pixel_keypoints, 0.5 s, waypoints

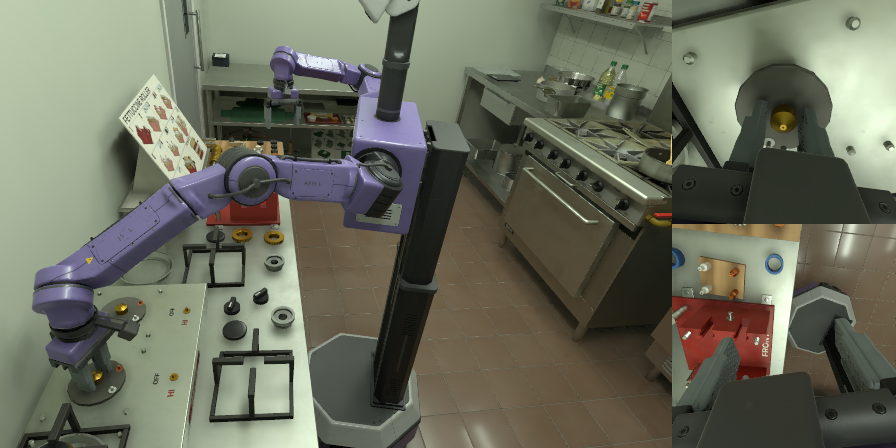R -188 -353 1456, -9 83 55, 90 -16 40, 94. L -442 277 760, -9 83 55, 22 -52 82, 33. Base. Camera 771, 9 -83 -55

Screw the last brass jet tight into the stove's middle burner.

R447298500 L244655500251712485268733515 B500500500
